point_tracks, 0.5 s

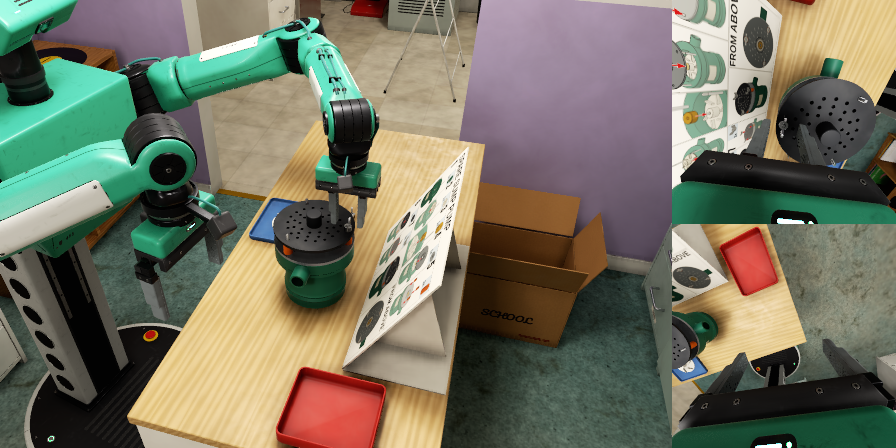R -202 79 783, 0 78 63, -45 56 -70, 110. L 22 -11 1077, 0 77 63, -97 -16 20, 40. Base. Camera 873, 1 -78 -63
0: (172.7, 211.6, 0.708)
1: (216.3, 252.3, 0.828)
2: (157.1, 312.0, 0.738)
10: (347.6, 164.3, 1.001)
11: (331.6, 214.9, 1.083)
12: (362.1, 220.0, 1.071)
base: (0.000, 0.000, 0.000)

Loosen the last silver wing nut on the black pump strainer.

0: (172.6, 211.8, 0.708)
1: (216.2, 252.4, 0.828)
2: (157.0, 312.1, 0.738)
10: (347.5, 171.4, 1.010)
11: (331.7, 221.0, 1.092)
12: (361.9, 226.0, 1.081)
